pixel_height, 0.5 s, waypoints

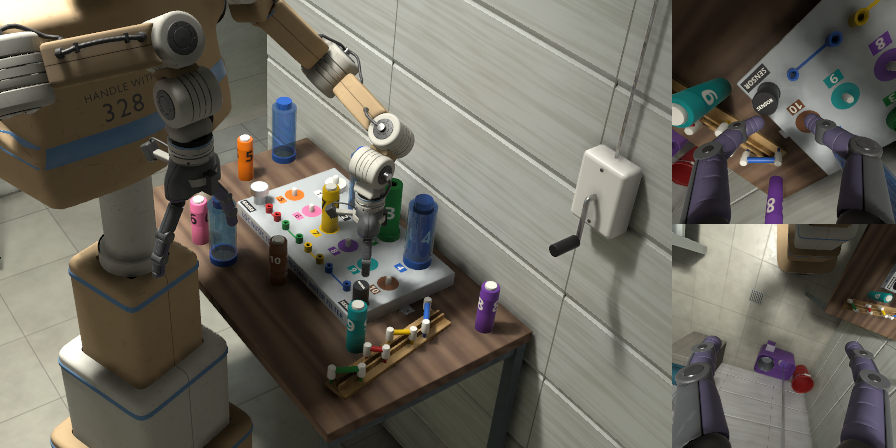R -164 864 1069, 0 100 0, 61 0 80, 126, tips 0 -74 146, 0 74 147. L 111 1280 1535, 1 100 0, 7 0 100, 41, tips 0 29 146, 0 -28 147. Base. Camera 1410, 2 61 79, 100 -4 0

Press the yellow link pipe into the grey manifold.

R195241546500500500500 L366258130500483501501t500500500i500500500 B500500500
